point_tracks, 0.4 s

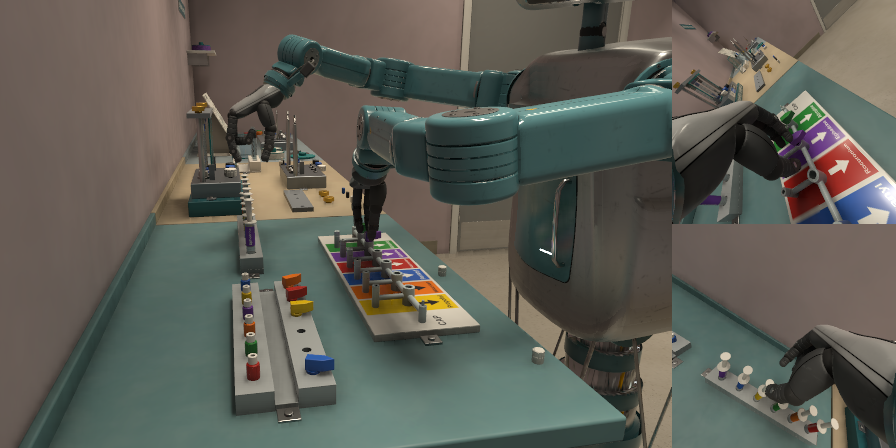R -161 -131 1018, 5 100 3, -98 5 -19, 21, tips 15 22 124, 15 72 125, 6 44 74. L 58 9 975, 0 95 30, 25 29 -93, 28, tips 15 -25 124, 24 -67 125, 6 -68 125. Base. Camera 335, 0 -96 -26
0: (247.2, 90.7, 1.014)
1: (261.2, 153.9, 1.021)
2: (239.4, 154.4, 1.014)
3: (0.015, 0.022, 0.124)
4: (0.015, 0.072, 0.125)
5: (0.006, 0.044, 0.074)
10: (368.4, 162.6, 0.939)
11: (371.0, 231.7, 0.953)
12: (363.2, 223.9, 0.997)
13: (0.015, -0.025, 0.124)
14: (0.024, -0.067, 0.125)
15: (0.006, -0.068, 0.125)
base: (0.000, 0.000, 0.000)

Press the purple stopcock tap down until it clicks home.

0: (246.4, 90.9, 1.015)
1: (260.6, 154.0, 1.022)
2: (238.6, 154.6, 1.014)
3: (0.015, 0.022, 0.125)
5: (0.006, 0.044, 0.075)
10: (367.1, 155.4, 0.938)
11: (370.5, 225.0, 0.946)
12: (362.1, 218.0, 0.993)
14: (0.023, -0.071, 0.126)
